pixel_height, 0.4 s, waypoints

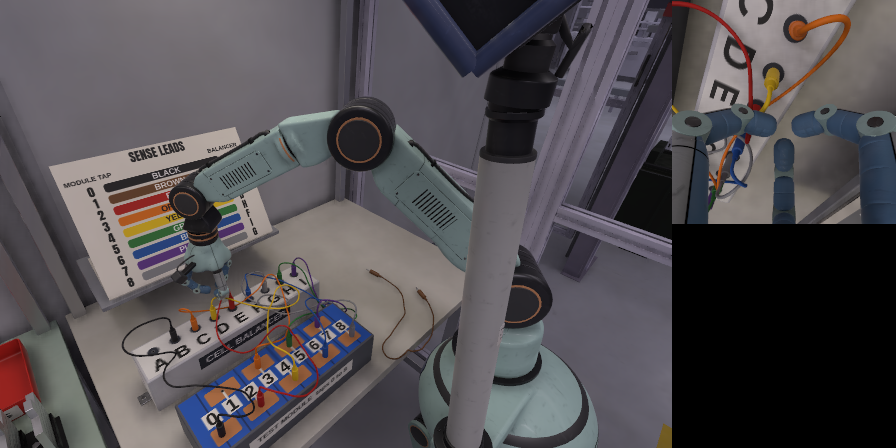R -262 590 618, 0 100 0, -66 0 75, 16, tips 0 -16 132, 13 8 132, -14 8 132. Base. Camera 742, 2 54 84, 100 -3 0

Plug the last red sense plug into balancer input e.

R218303113500500500501t500500500i500500500m500500500 B500500500
